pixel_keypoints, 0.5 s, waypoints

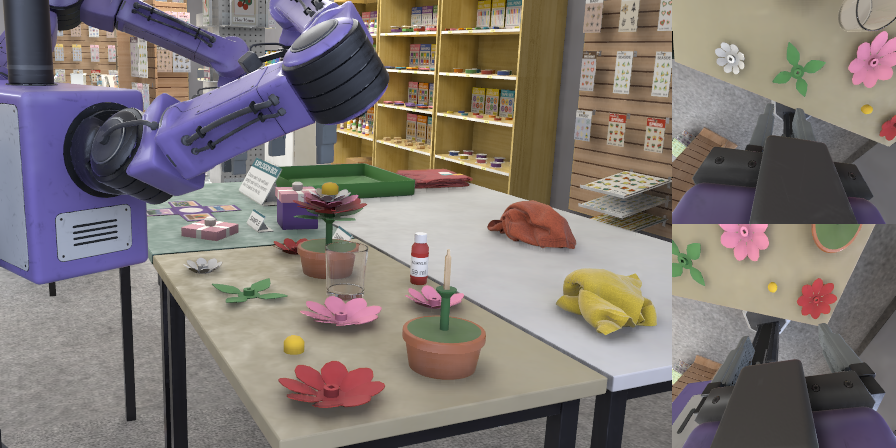R -54 -110 1123, -2 97 22, 73 17 -66, 94. L -205 -114 1487, -3 97 22, 60 19 -78, 29. Base. Camera 486, 2 -97 -22

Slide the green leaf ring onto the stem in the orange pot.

R464271501 L412483513419573513407564513 B500500500
